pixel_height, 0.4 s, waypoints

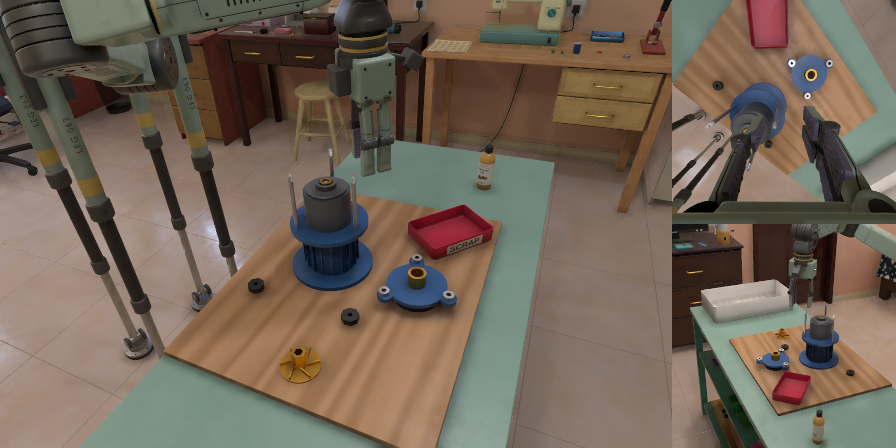R 27 312 612, 1 100 -1, 36 -1 -93, 48. Base. Camera 572, -4 58 81, 100 6 0

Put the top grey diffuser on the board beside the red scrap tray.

R324153242501500501500 B500500500
